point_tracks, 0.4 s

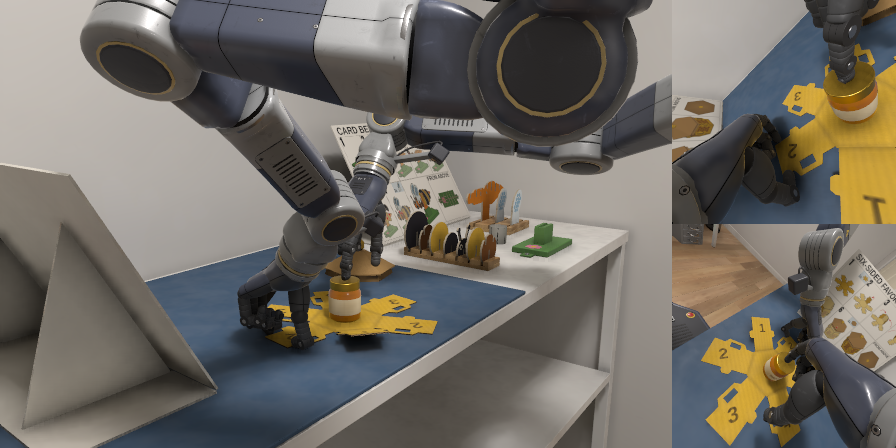R 39 63 965, -1 98 19, -52 16 -84, 53, tips 15 0 124, 15 93 125, 6 44 74, -10 40 66, -21 39 59. L -74 164 862, 0 98 21, 68 15 -71, 28, tips 16 -17 107, 16 -77 108, 6 -43 74, -10 -40 66, -22 -40 59. Base. Camera 340, 0 -98 -21
0: (361.3, 186.4, 0.942)
1: (371.5, 258.8, 0.996)
2: (348.3, 269.1, 0.935)
3: (0.015, 0.000, 0.124)
4: (0.015, 0.093, 0.125)
5: (0.006, 0.044, 0.074)
6: (-0.010, 0.040, 0.066)
7: (-0.021, 0.039, 0.059)
10: (279.3, 258.1, 0.837)
11: (292.3, 347.7, 0.844)
12: (270.4, 337.7, 0.879)
13: (0.016, -0.017, 0.107)
14: (0.016, -0.077, 0.108)
15: (0.006, -0.043, 0.074)
16: (-0.010, -0.040, 0.066)
17: (-0.022, -0.040, 0.059)
base: (0.000, 0.000, 0.000)

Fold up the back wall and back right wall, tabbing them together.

0: (361.2, 189.0, 0.942)
1: (371.6, 260.8, 0.997)
2: (349.0, 271.6, 0.937)
4: (0.016, 0.090, 0.125)
5: (0.006, 0.043, 0.073)
6: (-0.010, 0.040, 0.065)
7: (-0.021, 0.039, 0.060)
10: (282.2, 245.3, 0.837)
11: (290.1, 333.8, 0.848)
12: (275.0, 327.3, 0.872)
13: (0.016, -0.024, 0.105)
14: (0.017, -0.070, 0.106)
15: (0.006, -0.043, 0.069)
16: (-0.010, -0.040, 0.061)
17: (-0.021, -0.040, 0.056)
